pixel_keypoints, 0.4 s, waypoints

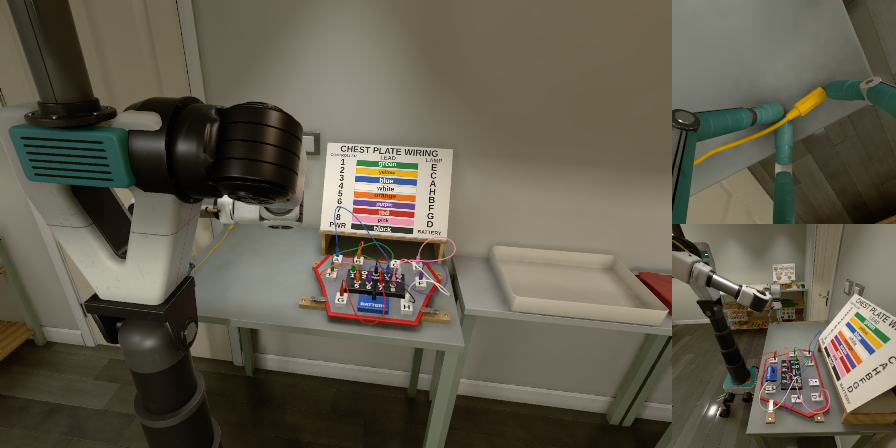R -477 194 1099, -2 91 42, -93 14 -35, 27, tips 0 -8 200, 39 23 200, -6 3 200. Base. Camera 1549, 2 -89 -46

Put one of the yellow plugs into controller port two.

R344526545347586493333585494t500502499i499499499m500499500 B500500500
